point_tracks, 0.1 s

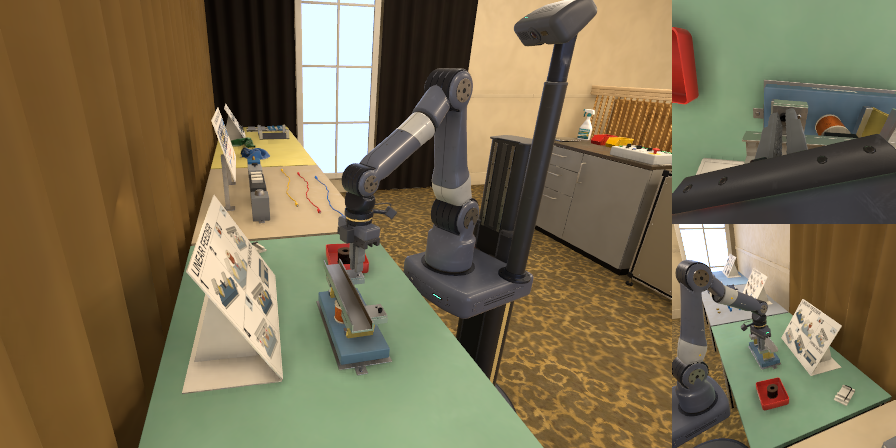R 52 106 976, -2 93 38, 57 32 -76, 9. Base. Camera 586, 2 -93 -38
0: (357.6, 220.7, 0.931)
1: (352.2, 262.4, 0.987)
2: (359.0, 267.0, 0.965)
base: (0.000, 0.000, 0.000)

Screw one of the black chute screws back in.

0: (357.7, 220.4, 0.931)
1: (355.1, 262.4, 0.986)
2: (356.5, 266.2, 0.968)
